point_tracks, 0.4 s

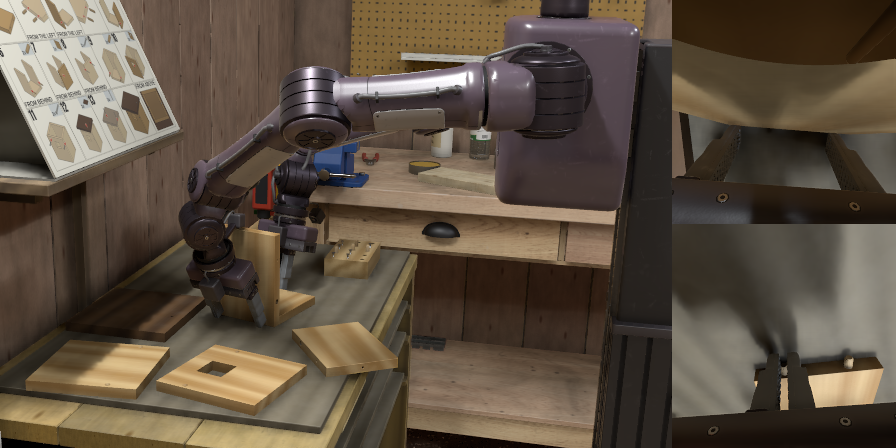R -110 118 1744, -17 99 1, 85 15 -50, 6. L -170 157 1592, 21 75 62, 87 14 -47, 80. Base. Camera 595, 2 -97 -26
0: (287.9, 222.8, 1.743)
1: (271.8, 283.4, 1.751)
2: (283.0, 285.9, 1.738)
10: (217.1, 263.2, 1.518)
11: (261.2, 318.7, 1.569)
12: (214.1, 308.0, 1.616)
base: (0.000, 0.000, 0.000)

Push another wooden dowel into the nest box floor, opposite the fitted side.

0: (286.2, 224.5, 1.737)
1: (270.5, 285.6, 1.741)
2: (279.2, 287.6, 1.731)
10: (219.7, 262.8, 1.524)
11: (264.6, 316.8, 1.576)
12: (218.5, 305.8, 1.625)
